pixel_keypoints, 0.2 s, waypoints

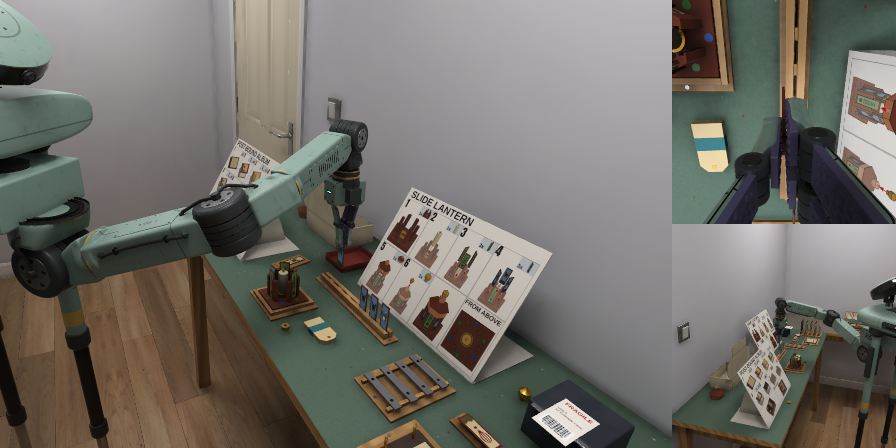R 14 32 1057, -5 92 38, 86 -15 49, 1. Base. Camera 1438, 6 -92 -39

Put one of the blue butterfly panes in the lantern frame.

R487439500483512497488510494 B500500500
